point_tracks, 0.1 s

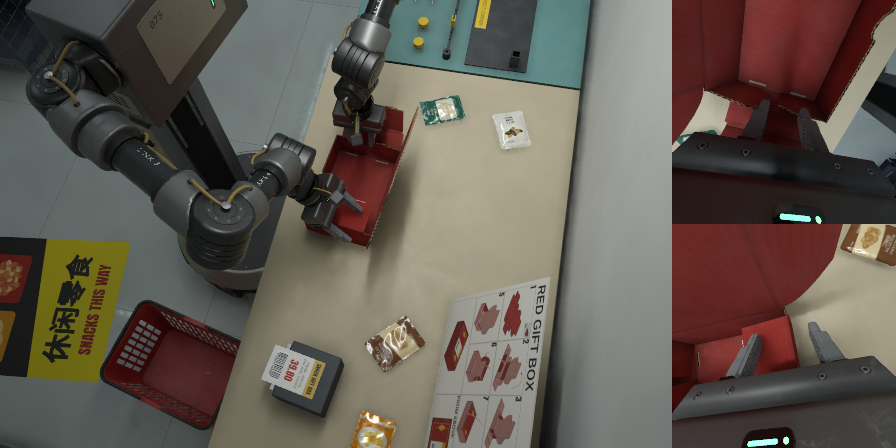R 33 -2 1302, 62 48 62, -34 88 -34, 66. L 60 -203 1401, 9 40 91, -96 -22 19, 41. Base. Camera 1288, -9 -39 -91
0: (315.1, 194.2, 1.227)
1: (356.0, 205.2, 1.317)
2: (343.3, 239.0, 1.287)
10: (357.5, 109.1, 1.291)
11: (348.0, 135.6, 1.407)
12: (372.5, 140.5, 1.395)
base: (0.000, 0.000, 0.000)

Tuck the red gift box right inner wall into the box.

0: (317.6, 194.8, 1.245)
1: (356.3, 209.1, 1.333)
2: (345.4, 238.1, 1.305)
10: (356.6, 110.3, 1.298)
11: (347.1, 136.4, 1.413)
12: (371.8, 141.4, 1.401)
